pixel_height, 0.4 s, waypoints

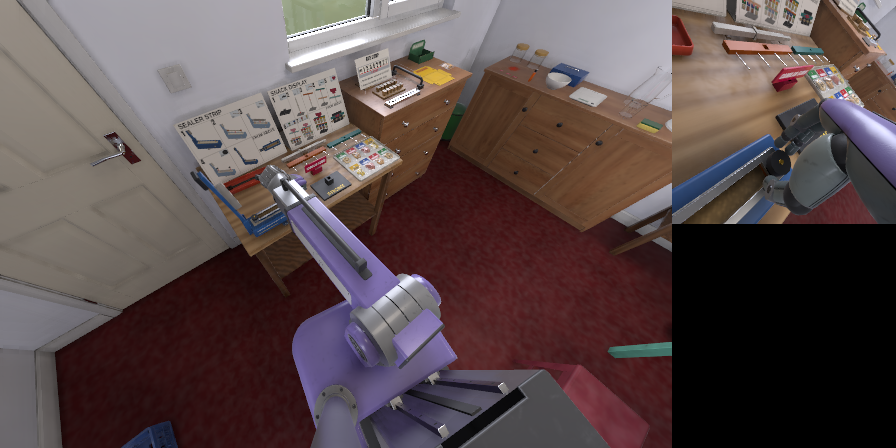R -176 744 644, 0 100 -1, 45 1 89, 34, tips 15 23 122, 24 71 122, 6 72 123, -9 31 79, -18 32 70. Base. Camera 831, 0 84 55, 100 0 0

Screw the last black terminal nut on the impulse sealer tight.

R294193087501398502499t500500500m500499500r500500499l500500501 B500500500
